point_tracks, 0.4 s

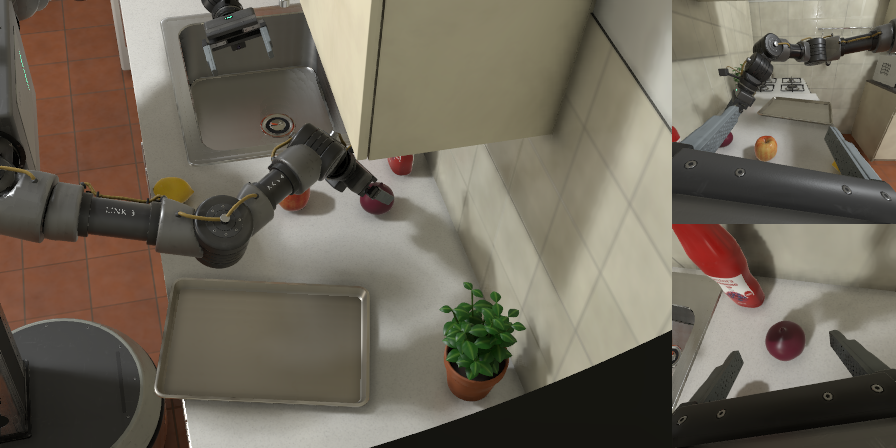R 67 -88 1926, 46 21 86, 62 62 -48, 110. L -194 -339 1943, 26 78 -56, -95 31 -1, 110. Camera 1510, 5 -65 -76
0: (341.0, 164.6, 1.822)
1: (347.7, 161.5, 1.957)
2: (388.0, 199.4, 1.895)
10: (229.4, 20.7, 2.010)
11: (211.1, 69.0, 1.942)
12: (270.9, 49.4, 1.943)

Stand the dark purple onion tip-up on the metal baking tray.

0: (342.1, 160.8, 1.827)
1: (348.5, 158.4, 1.962)
2: (388.9, 195.8, 1.899)
10: (229.1, 20.8, 2.009)
11: (210.9, 69.1, 1.941)
12: (270.6, 49.5, 1.942)
